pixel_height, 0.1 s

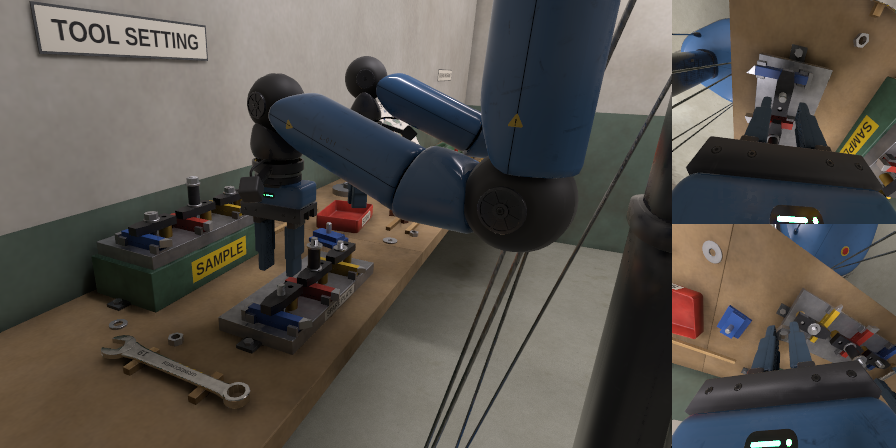R 47 236 822, -3 100 0, 22 1 -97, 18. L -75 266 585, 0 100 0, -91 0 42, 35. Base. Camera 375, 1 33 94, 100 -3 0

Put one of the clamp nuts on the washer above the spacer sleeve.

R351200142501457502492 L256253122500486500503 B500500500
